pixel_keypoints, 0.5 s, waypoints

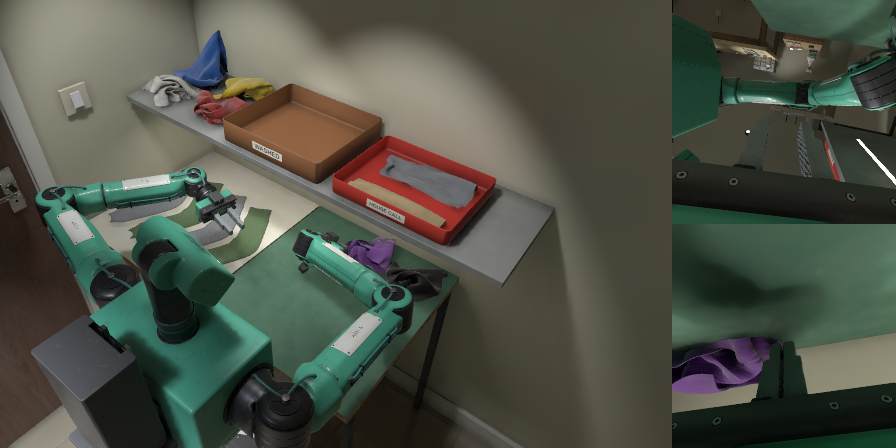R 23 78 1669, 52 8 85, -74 -46 49, 2. L -286 10 1436, 66 65 -39, 73 -42 53, 29. Base. Camera 1960, 3 -75 -66

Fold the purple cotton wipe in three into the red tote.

R476532469496537474493534471 L375464500 B500500500
